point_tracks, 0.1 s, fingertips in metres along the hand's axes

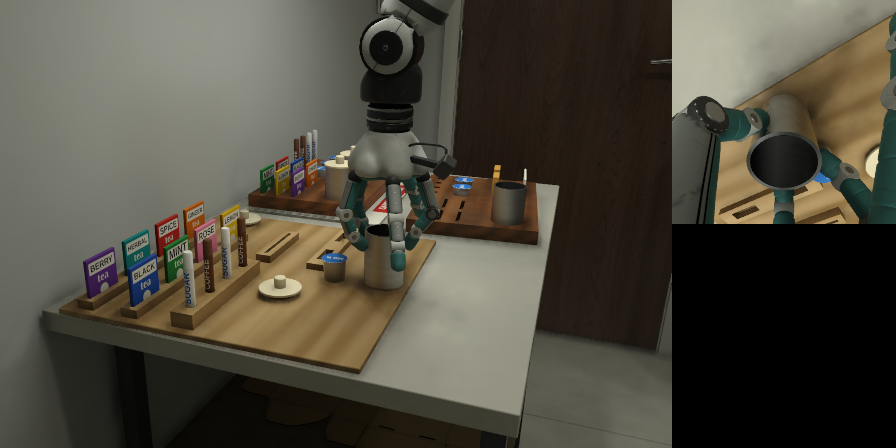R 67 19 861, -1 95 32, -97 -9 23, 49, tips 0 -32 146, 105 -35 135, 19 27 146, -20 27 146, -105 -34 136. Base. Camera 1174, 1 -95 -33
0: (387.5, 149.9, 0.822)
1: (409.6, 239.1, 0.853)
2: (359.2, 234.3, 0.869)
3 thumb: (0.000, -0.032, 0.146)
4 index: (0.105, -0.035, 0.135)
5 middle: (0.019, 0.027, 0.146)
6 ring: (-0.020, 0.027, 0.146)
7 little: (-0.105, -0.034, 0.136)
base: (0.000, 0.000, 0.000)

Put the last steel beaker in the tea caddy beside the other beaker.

0: (387.5, 149.6, 0.822)
1: (404.2, 238.3, 0.855)
2: (364.6, 234.5, 0.867)
3 thumb: (0.000, -0.019, 0.141)
4 index: (0.099, -0.032, 0.140)
5 middle: (0.013, 0.018, 0.142)
6 ring: (-0.013, 0.016, 0.142)
7 little: (-0.099, -0.032, 0.140)
